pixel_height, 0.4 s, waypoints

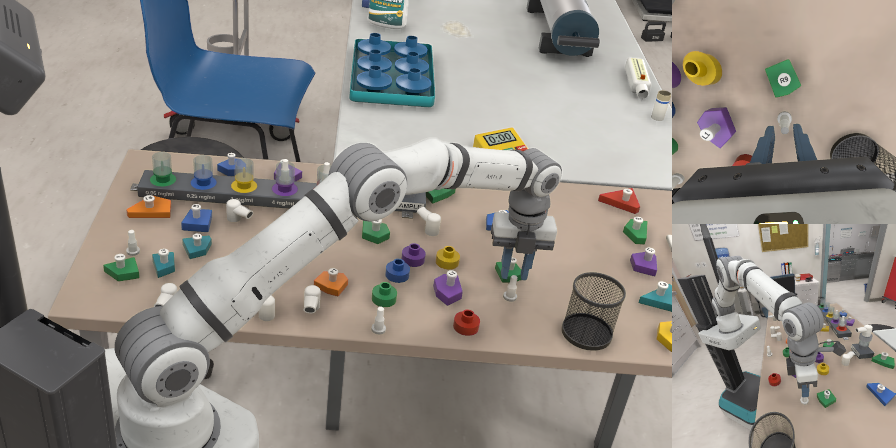R 397 1046 1337, 0 100 0, 100 0 -6, 26. Base. Camera 1109, 3 58 81, 100 -5 0

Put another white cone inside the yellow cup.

R513276051500500500474 B500500500
